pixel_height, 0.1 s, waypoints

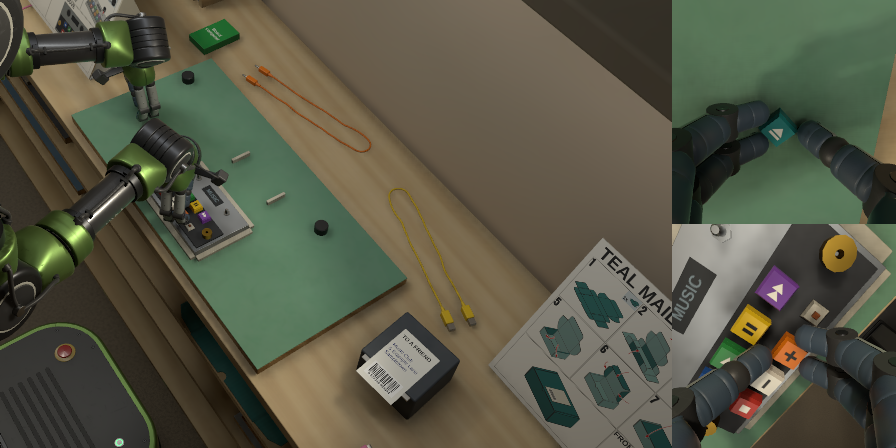R -155 1153 866, -1 100 -2, -21 -2 -98, 15, tips 0 -16 145, 12 15 146, -12 17 147. L -264 1178 1127, 0 100 0, -51 0 86, 18, tips 0 18 146, 12 -18 147, -12 -17 147. Base. Camera 1215, 8 80 59, 99 -10 0

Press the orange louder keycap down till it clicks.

R181204068500500500503t500498500i500502500m500502500 L141106037500501500482t500494500i500505500m500506500 B500500500
